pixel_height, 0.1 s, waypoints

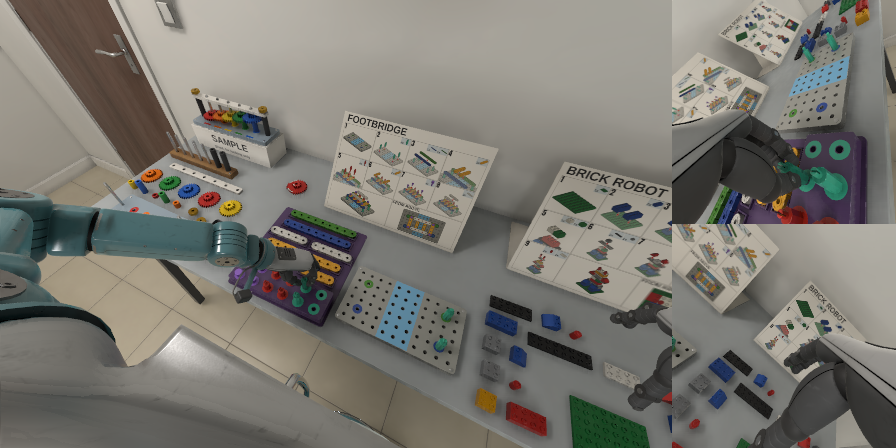R 413 416 104, 0 100 0, 43 0 90, 96, tips 15 -12 123, 21 106 124, 4 106 125. L -80 599 320, 7 100 3, -94 8 -33, 6, tips 15 -38 124, 25 -59 125, 7 -60 125. Base. Camera 669, 0 77 64, 100 0 0

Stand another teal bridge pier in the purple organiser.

R630356253 L302281066500500500494t502481493i497511496m499510496 B500500500
